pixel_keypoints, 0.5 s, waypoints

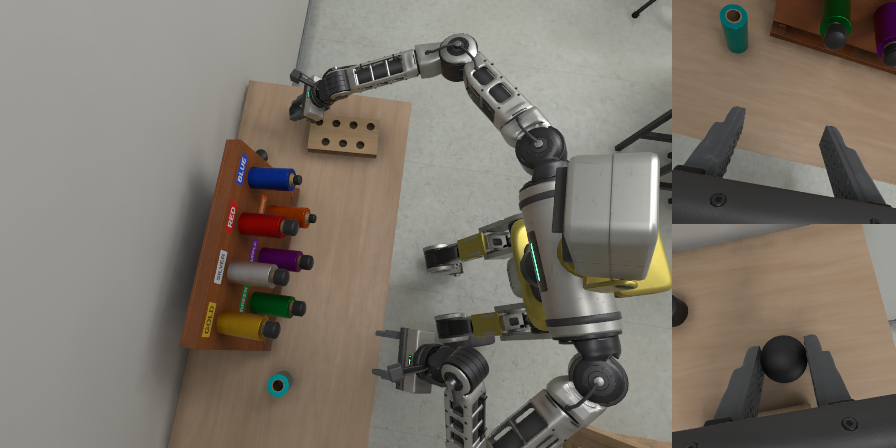R -116 -323 1277, -59 11 80, 11 -97 21, 34. L 91 261 907, -58 10 81, 11 -97 20, 64. Base. Camera 1228, 0 -23 -97

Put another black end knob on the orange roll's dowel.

R521401458478415423480391421 L587704500
